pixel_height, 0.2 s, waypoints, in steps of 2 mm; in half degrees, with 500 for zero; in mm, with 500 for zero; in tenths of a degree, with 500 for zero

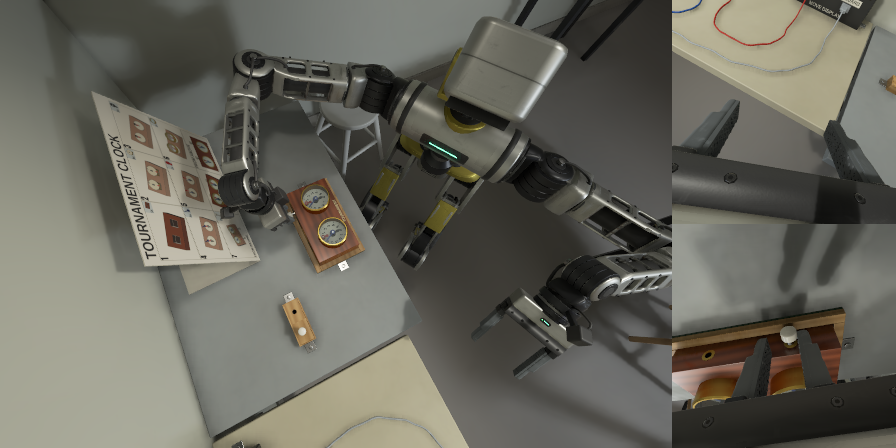R -114 718 281, 29 95 12, -47 3 88, 28. L 327 624 -40, -56 58 -60, -73 1 68, 87. Base. Camera 1578, 2 94 34, 100 -2 0

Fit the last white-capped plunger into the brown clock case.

R283220441482487508510 L497352477 B500500500
